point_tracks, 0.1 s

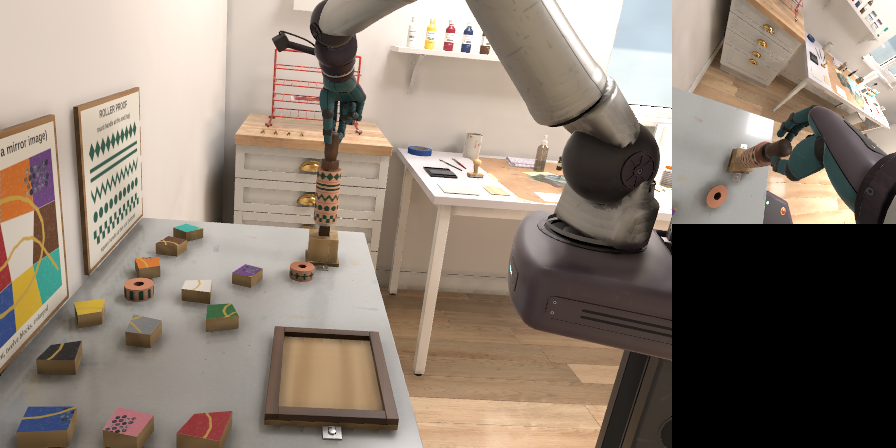R -8 -172 1076, -9 95 31, 26 -27 93, 31, tips 15 24 124, 24 70 125, 6 69 125, -10 41 58, -22 41 53. Base. Camera 453, 9 -94 -33
0: (336.4, 73.4, 1.039)
1: (327.2, 137.8, 1.052)
2: (334.1, 134.5, 1.100)
3: (0.015, 0.024, 0.124)
4: (0.024, 0.070, 0.125)
5: (0.006, 0.069, 0.125)
6: (-0.010, 0.041, 0.058)
7: (-0.022, 0.041, 0.053)
base: (0.000, 0.000, 0.000)

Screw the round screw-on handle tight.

0: (335.7, 73.6, 1.037)
1: (334.8, 138.9, 1.052)
2: (326.5, 133.9, 1.098)
3: (0.016, 0.024, 0.124)
5: (0.006, 0.070, 0.125)
6: (-0.010, 0.040, 0.061)
7: (-0.021, 0.040, 0.056)
